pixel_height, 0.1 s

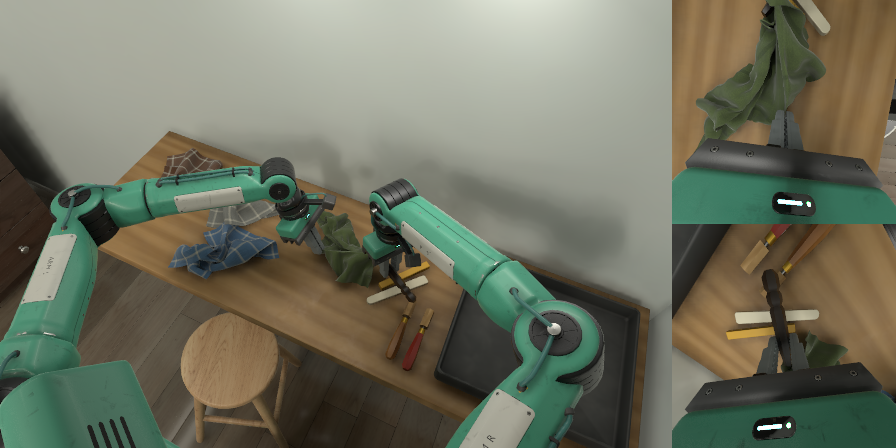R 118 859 518, 5 100 -7, -87 0 -50, 18. L -40 879 586, 36 92 -16, -47 3 -88, 2. Base. Camera 927, 0 80 60, 100 0 0

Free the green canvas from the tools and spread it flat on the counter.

R390267069500501499482 L314246047500500501499 B500500500
